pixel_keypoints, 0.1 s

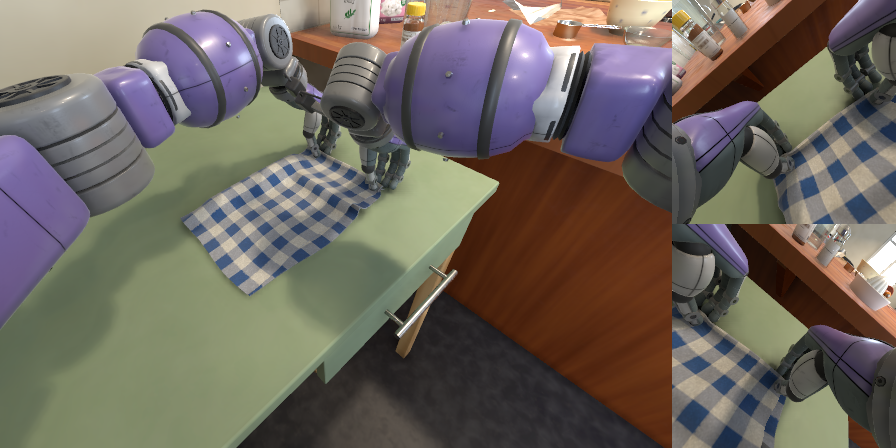R 73 -76 539, -1 71 70, 61 -55 57, 7, tips 15 38 123, 21 60 125, 4 60 125, -12 58 122. L -30 -150 611, -6 73 68, -76 42 -51, 9, tips 16 -36 124, 21 -59 125, 4 -61 125, -13 -59 122. Base. Head 6 46. Camera 1149, 0 -70 -72

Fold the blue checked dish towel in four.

R547342504534445500543432505t500498500i500499500m500499500r500498500 L486300504477394500491387505t499500501i500500500m500501500r500502500 B500500500 E499500
